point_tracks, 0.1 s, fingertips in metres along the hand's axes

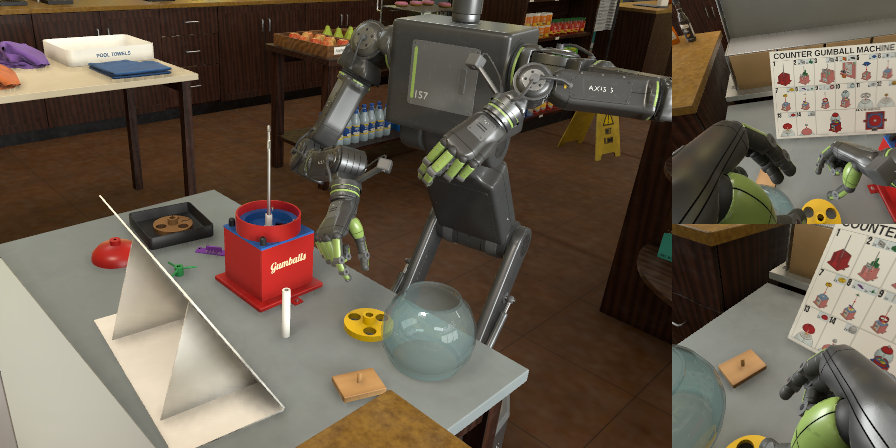R 38 87 1179, 34 94 10, -61 30 -73, 25, tips 15 19 124, 15 75 125, 6 43 74, -10 40 66, -21 40 59. L 175 -92 1100, -44 63 64, 61 -32 73, 31, tips 15 -24 124, 23 -69 125, 6 -70 125, -10 -40 66, -21 -39 59. Base. Camera 722, 5 -90 -43
0: (333.3, 209.9, 1.167)
1: (361.3, 264.2, 1.195)
2: (347.6, 272.5, 1.162)
3 thumb: (0.015, 0.019, 0.124)
4 index: (0.015, 0.075, 0.125)
5 middle: (0.006, 0.043, 0.074)
6 ring: (-0.010, 0.040, 0.066)
7 little: (-0.021, 0.040, 0.059)
10: (471.4, 123.3, 1.023)
11: (439.1, 168.5, 1.119)
12: (425.3, 175.8, 1.082)
13 thumb: (0.015, -0.024, 0.124)
14 index: (0.023, -0.069, 0.125)
15 middle: (0.006, -0.070, 0.125)
16 ring: (-0.010, -0.040, 0.066)
17 little: (-0.021, -0.039, 0.059)
base: (0.000, 0.000, 0.000)

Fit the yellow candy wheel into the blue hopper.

0: (340.4, 227.6, 1.204)
1: (367.5, 279.6, 1.234)
2: (354.9, 288.1, 1.201)
5 middle: (0.006, 0.044, 0.074)
6 ring: (-0.010, 0.040, 0.065)
7 little: (-0.022, 0.040, 0.059)
10: (471.3, 123.3, 1.023)
11: (439.1, 168.6, 1.118)
12: (425.2, 175.8, 1.082)
13 thumb: (0.014, -0.024, 0.124)
14 index: (0.023, -0.070, 0.125)
